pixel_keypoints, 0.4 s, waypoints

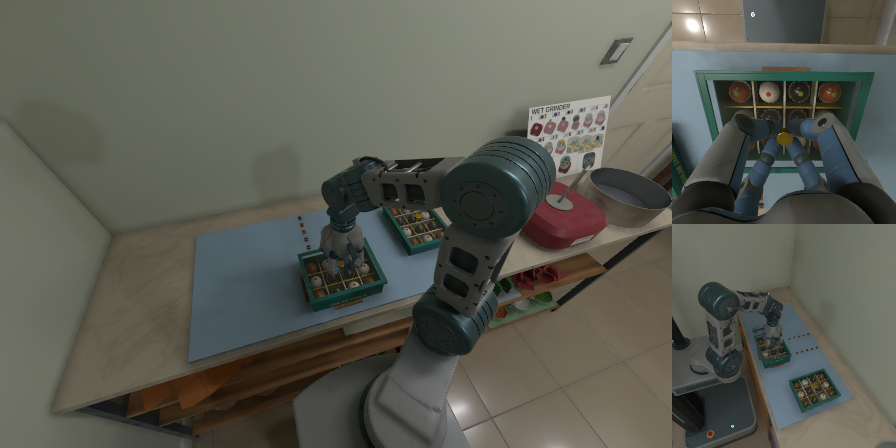R 14 108 736, -1 68 73, -89 -33 30, 15, tips 0 -17 158, 18 0 158, 0 17 158, -16 0 157. Base. Camera 705, 0 -69 -73

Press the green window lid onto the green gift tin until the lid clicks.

R507518504508561508501556501t500516492i477500487m500476486r522500487 B500500500
